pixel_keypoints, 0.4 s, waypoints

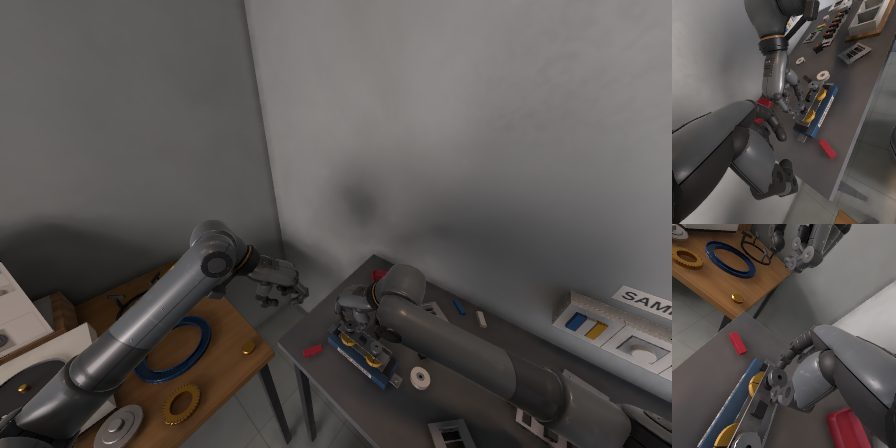R 39 254 576, 0 84 54, -76 -35 55, 11, tips 16 27 123, 25 65 125, 6 44 65, -13 41 58. L -122 188 533, 1 84 54, -96 16 -23, 14, tips 17 -25 107, 26 -68 109, 6 -44 75, -13 -40 67. Base. Camera 619, 0 -84 -54

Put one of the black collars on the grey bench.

R520592492520644498514637488t502513497i499487496m500501499r500501499 L444561503442621501460614504t500499500i500500500m500500500r500500500 B500500500
